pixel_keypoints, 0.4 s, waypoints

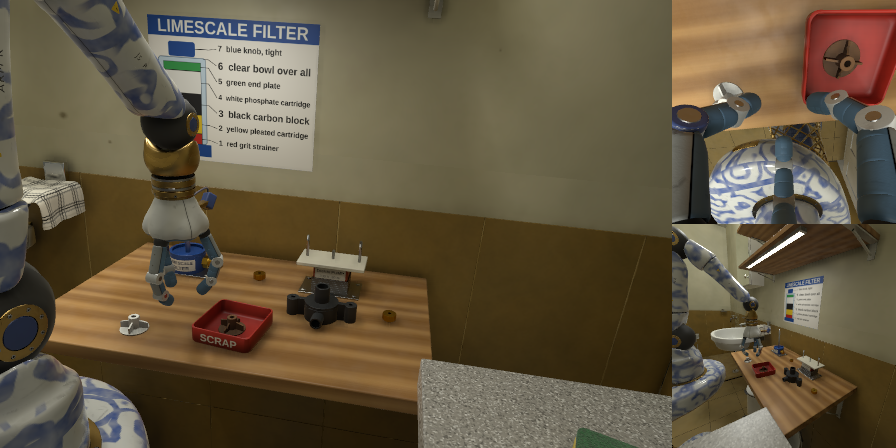R -241 97 699, -6 94 34, 69 29 -66, 46, tips 0 -31 146, 27 15 146, -27 15 146. Base. Camera 414, 7 -95 -32

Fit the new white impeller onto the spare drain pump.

R281492467275592465305613485t500501500i500500500m500499500 B500500500
